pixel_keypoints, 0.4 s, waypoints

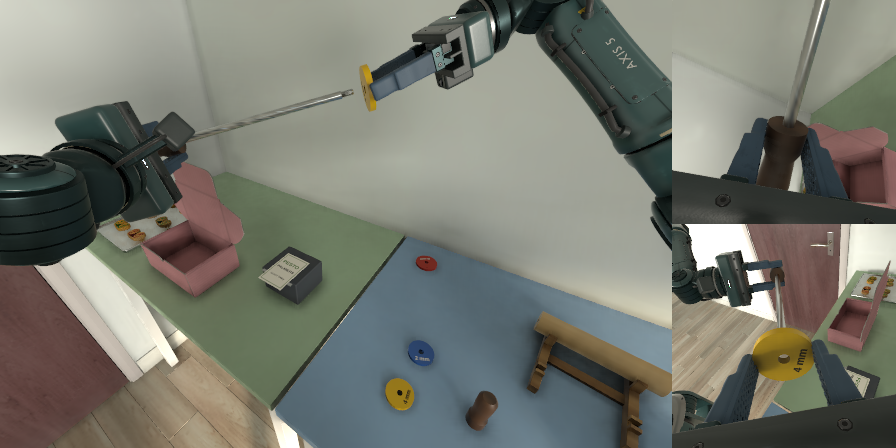R 52 -179 356, -89 41 18, -9 -56 82, 50. L -226 -109 376, -7 -48 87, 25 84 48, 31. Base. Head -6 34. Camera 586, 0 -82 -57

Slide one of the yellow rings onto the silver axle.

R622220500536299511528288487 L278420499337390480329367520 B500500500
